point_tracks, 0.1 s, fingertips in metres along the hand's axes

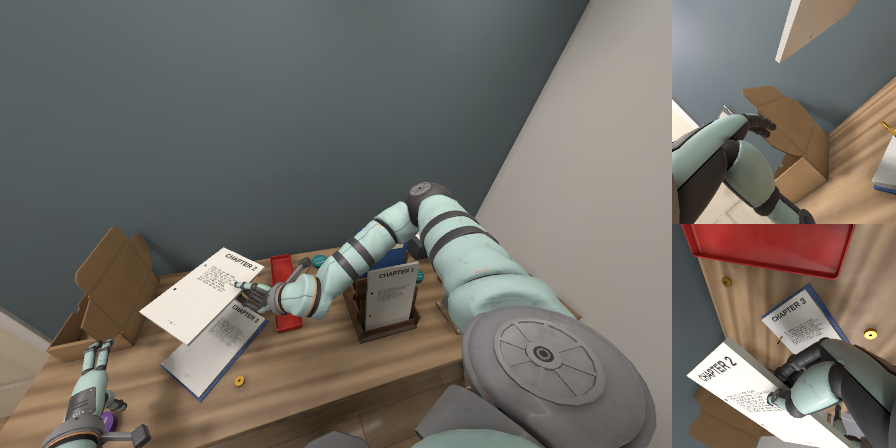R -226 149 524, -91 -36 18, -22 82 53, 2, tips 12 32 104, 20 45 105, 5 47 105. L -451 305 459, -37 26 89, 36 93 -12, 81, tips 13 26 95, 18 -104 95, 3 -104 96. Base. Camera 644, 5 -79 -61
0: (283.2, 309.0, 0.503)
1: (238.5, 283.7, 0.519)
2: (238.5, 289.9, 0.530)
3 thumb: (0.012, 0.032, 0.104)
4 index: (0.020, 0.045, 0.105)
5 middle: (0.005, 0.047, 0.105)
10: (76.0, 398.1, 0.351)
11: (121.0, 397.2, 0.453)
12: (108.9, 347.9, 0.464)
13 thumb: (0.013, 0.026, 0.095)
14 index: (0.018, -0.104, 0.095)
15 middle: (0.003, -0.104, 0.096)
base: (0.000, 0.000, 0.000)

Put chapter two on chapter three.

0: (273.8, 329.7, 0.495)
1: (232.3, 302.7, 0.525)
2: (233.2, 308.1, 0.536)
3 thumb: (0.019, 0.067, 0.082)
4 index: (0.015, 0.025, 0.094)
5 middle: (0.004, 0.030, 0.094)
10: (75.8, 398.4, 0.351)
11: (120.8, 397.3, 0.453)
12: (108.8, 347.9, 0.464)
14 index: (0.018, -0.103, 0.095)
